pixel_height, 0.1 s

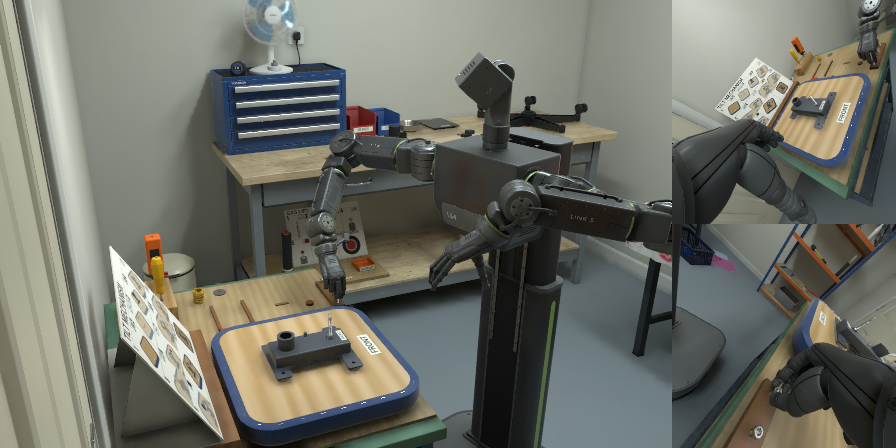R -7 840 1596, 0 100 1, 36 1 -93, 4, tips 13 30 105, 20 47 106, 6 45 105, -8 35 51, -18 34 46. L 235 560 1105, 0 100 0, 99 0 -14, 81, tips 13 10 103, 18 -89 104, 3 -90 105, -11 -90 102, -24 -88 86. Base. Camera 890, 0 36 93, 100 1 0

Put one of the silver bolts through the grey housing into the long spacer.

R337288066500500500496t500505499i499497499m500498499r500500500l500500500 L459282330500500500500 B500500500
